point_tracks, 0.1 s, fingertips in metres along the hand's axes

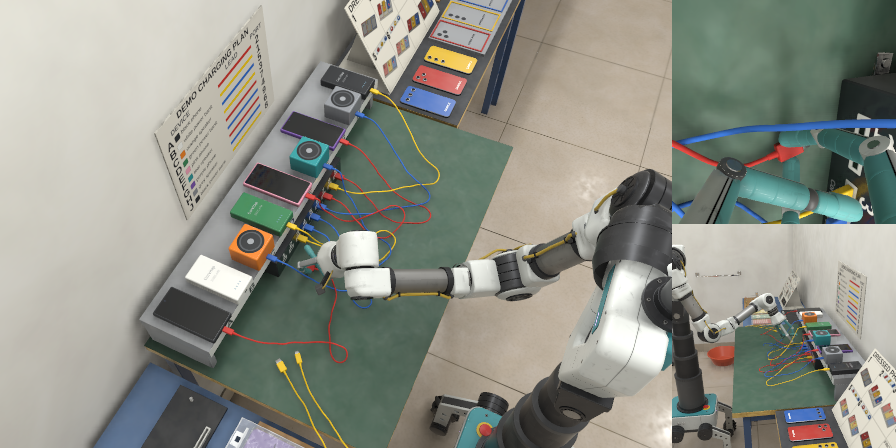R -60 112 1574, -37 20 91, -47 -88 1, 39, tips 0 53 154, 7 -2 197, -11 14 200. Base. Camera 1385, -1 -55 -83
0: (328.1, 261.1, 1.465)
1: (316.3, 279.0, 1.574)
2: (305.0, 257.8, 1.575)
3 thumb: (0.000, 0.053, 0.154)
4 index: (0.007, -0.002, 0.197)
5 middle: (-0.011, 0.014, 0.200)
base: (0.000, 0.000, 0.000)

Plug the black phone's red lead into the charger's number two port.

0: (328.0, 261.7, 1.468)
1: (316.6, 280.1, 1.576)
2: (304.9, 258.1, 1.577)
4 index: (0.009, -0.001, 0.196)
5 middle: (-0.013, 0.015, 0.200)
